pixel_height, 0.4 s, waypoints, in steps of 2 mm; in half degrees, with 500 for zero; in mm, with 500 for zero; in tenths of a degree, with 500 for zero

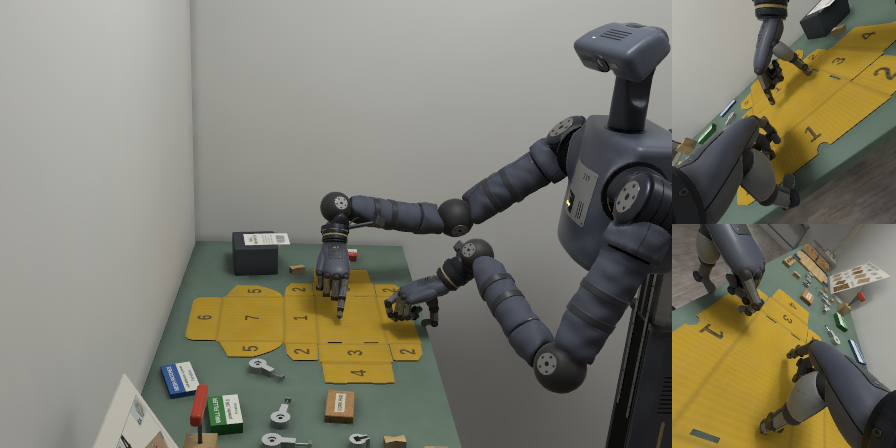R 40 799 1624, 0 100 -1, 1 -1 -100, 69, tips 16 -10 124, 16 106 124, 6 44 74, -10 40 66, -21 39 60. L 196 810 1548, -12 99 1, 99 12 -5, 31, tips 16 -15 108, 16 -79 108, 6 -44 74, -10 -40 66, -21 -39 59. Base. Camera 1678, 1 35 94, 100 -4 0

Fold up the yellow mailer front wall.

R337303436501502500502t500497499i500500500m500500500r500500500l500500500 L408324433t500500500i500500500r500500500l499500500 B500500500
